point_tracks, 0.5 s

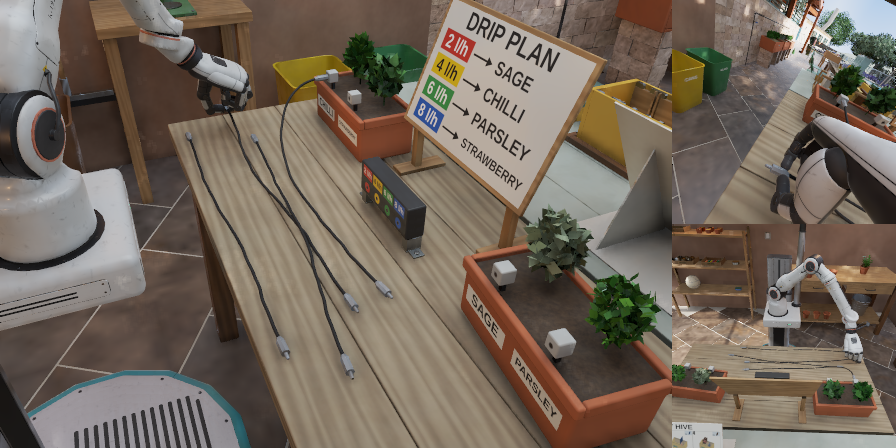R -282 -290 1481, -6 69 72, 93 -22 28, 0, tips 24 50 154, 27 80 156, 9 62 90, -14 59 81, -31 59 73. Base. Camera 683, 0 -81 -59
0: (223.3, 71.7, 1.394)
1: (223.3, 112.8, 1.478)
2: (230.9, 111.5, 1.484)
3: (0.024, 0.050, 0.154)
4: (0.027, 0.080, 0.156)
5: (0.009, 0.062, 0.090)
6: (-0.014, 0.059, 0.081)
7: (-0.031, 0.059, 0.073)
base: (0.000, 0.000, 0.000)

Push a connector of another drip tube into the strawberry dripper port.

0: (239.2, 49.4, 1.317)
1: (242.0, 93.4, 1.405)
2: (250.0, 93.5, 1.404)
3: (0.026, 0.059, 0.150)
4: (0.028, 0.071, 0.151)
5: (0.009, 0.064, 0.089)
6: (-0.015, 0.060, 0.080)
7: (-0.031, 0.060, 0.072)
